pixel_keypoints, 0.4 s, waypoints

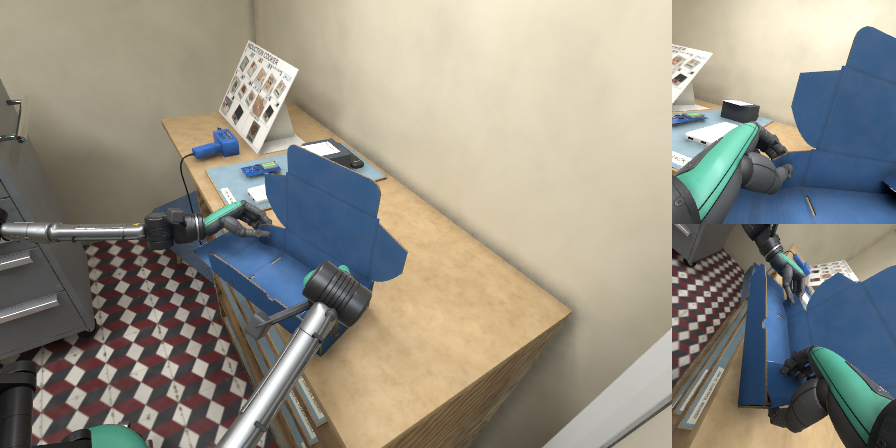R -14 161 614, 17 71 68, -33 -61 72, 51, tips 15 18 124, 21 82 125, 4 86 125, -12 85 122, -28 87 110. L -157 18 803, 85 48 20, -37 83 -42, 0, tips 15 -43 122, 19 -56 124, 5 -51 125, -13 -50 122, -28 -53 109. Base. Camera 1366, 7 -79 -61

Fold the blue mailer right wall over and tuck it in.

R478572514497643537489622491t502520496i500486498m500489499r500496500l500497500 L383472500429516499433505499t497474486i501522488m500512493l500500500 B500500500
